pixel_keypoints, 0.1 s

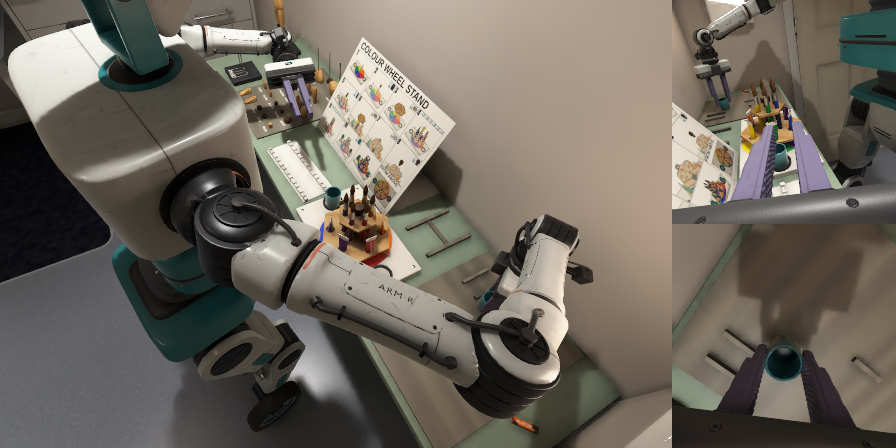R 343 170 790, -2 57 82, -53 69 -49, 40. L -82 -282 916, 29 88 -37, -95 24 -19, 20. Base. Camera 787, 2 -58 -82

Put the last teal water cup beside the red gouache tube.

R675568478655592478648620484 L456283500 B500500500
